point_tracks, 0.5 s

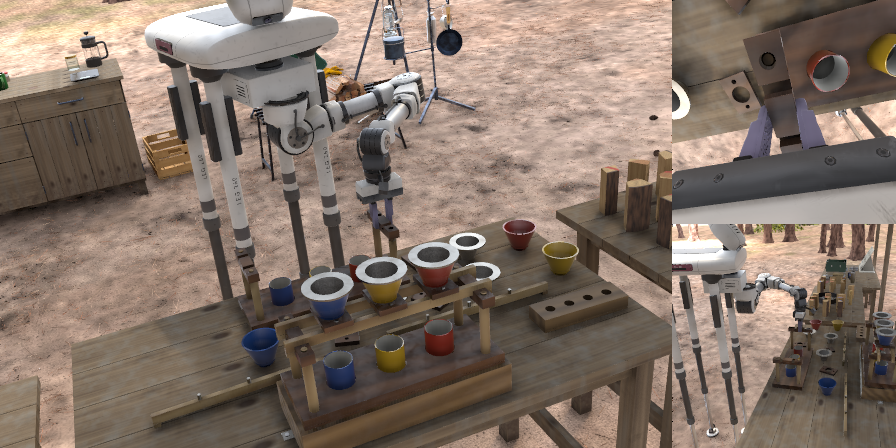R 121 -6 1869, 12 88 45, -94 25 -25, 27. Base. Camera 1010, -12 -89 -45
0: (377.4, 178.7, 1.815)
1: (389.9, 218.5, 1.875)
2: (373.2, 223.0, 1.863)
base: (0.000, 0.000, 0.000)

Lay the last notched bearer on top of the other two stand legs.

0: (377.7, 182.9, 1.821)
1: (388.6, 222.8, 1.880)
2: (375.2, 226.5, 1.871)
